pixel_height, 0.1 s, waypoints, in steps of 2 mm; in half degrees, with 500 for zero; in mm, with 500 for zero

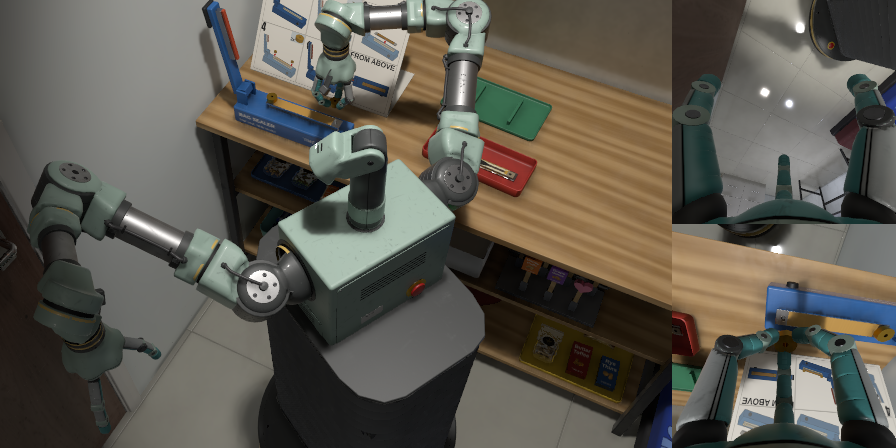R 10 1251 1295, 0 100 0, -68 0 73, 20, tips 0 -15 146, 16 10 145, -18 11 146. L -365 1136 518, 0 100 0, 82 0 57, 142, tips 0 82 147, 71 -41 147, -71 -41 147. Camera 2187, 1 80 59, 100 -1 0

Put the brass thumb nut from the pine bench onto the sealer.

R335110452500501500486t500515492i482491490m520488489 L109377526500498500500
